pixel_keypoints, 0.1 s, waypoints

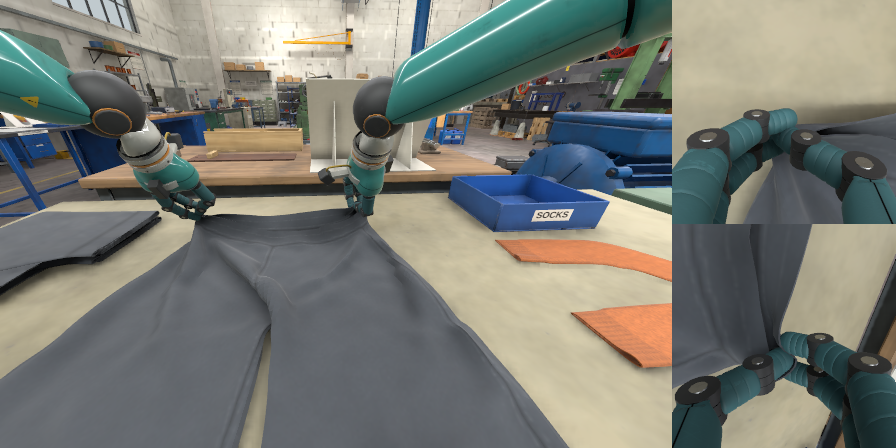R 46 -41 517, -5 45 89, -31 -85 42, 0, tips 0 -2 141, 12 5 144, -12 5 144. L -280 -28 490, -4 48 88, 100 -3 6, 0, tips 0 0 142, 12 1 143, -12 -5 146. Base. Head -4 27. Camera 269, 0 -89 -46

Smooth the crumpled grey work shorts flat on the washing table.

R529414489522475492518463492t500519487i500483491m500483491 L327418488367477491357478491t500477483i500515491m500524486 B507500500 E504500
